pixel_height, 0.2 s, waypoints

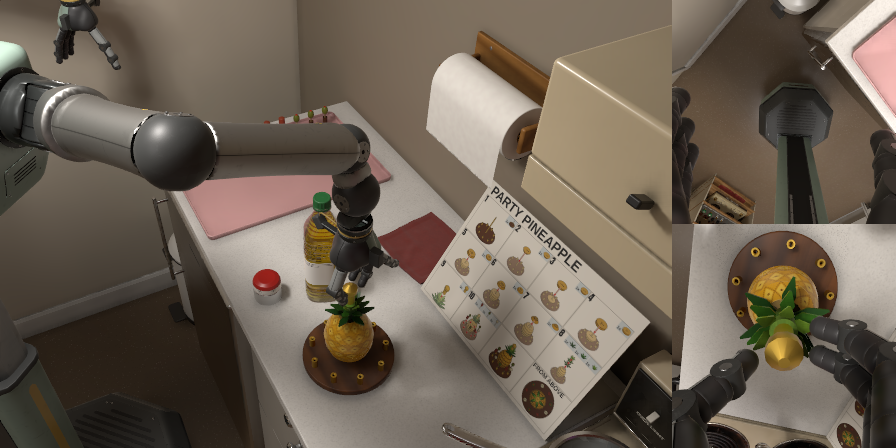R 34 897 794, 0 100 2, 64 -1 76, 37, tips 0 -28 145, 23 27 146, 0 27 147, -23 97 134. L -613 805 1474, 0 100 0, 94 0 -33, 126, tips 0 76 145, 23 -74 147, 0 -74 147, -23 -74 147. Base. Camera 1113, 0 68 73, 100 0 0

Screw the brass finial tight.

R352287216500446499499t500500500i500500500m500501500r500504496 L088057309 B500500500
